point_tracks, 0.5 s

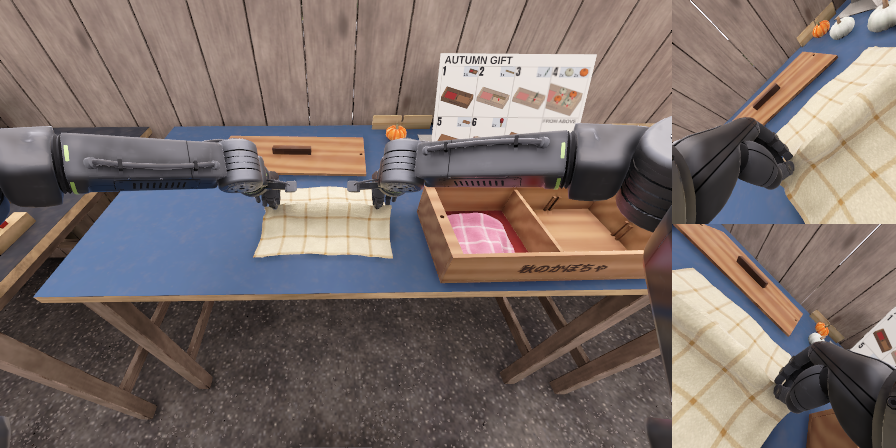R 95 -43 626, 1 67 74, 0 -74 67, 0, tips 14 38 101, 18 50 105, 4 50 104, -11 46 102, -24 47 92. L -140 -42 626, 0 67 74, -1 74 -67, 0, tips 14 -38 102, 17 -49 105, 3 -48 103, -10 -45 102, -24 -47 92. Base. Head 0 46. Camera 482, 0 -69 -72
0: (383.2, 159.7, 0.537)
1: (377.3, 207.3, 0.619)
2: (376.4, 201.1, 0.632)
3: (0.014, 0.038, 0.101)
4: (0.018, 0.050, 0.105)
5: (0.004, 0.050, 0.104)
6: (-0.011, 0.046, 0.102)
7: (-0.024, 0.047, 0.092)
10: (263.3, 160.0, 0.537)
11: (272.9, 207.6, 0.619)
12: (274.2, 201.5, 0.633)
13: (0.014, -0.038, 0.102)
14: (0.017, -0.049, 0.105)
15: (0.003, -0.048, 0.103)
16: (-0.010, -0.045, 0.102)
17: (-0.024, -0.047, 0.092)
base: (0.000, 0.000, 0.000)
head: (0.000, 0.800)

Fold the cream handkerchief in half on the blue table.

0: (384.1, 156.3, 0.529)
1: (378.1, 204.9, 0.611)
2: (377.1, 198.7, 0.625)
3: (0.015, 0.047, 0.098)
4: (0.017, 0.041, 0.102)
5: (0.004, 0.048, 0.103)
10: (262.3, 156.5, 0.530)
11: (272.1, 205.1, 0.612)
12: (273.5, 198.9, 0.625)
13: (0.014, -0.047, 0.098)
14: (0.017, -0.040, 0.102)
15: (0.003, -0.048, 0.104)
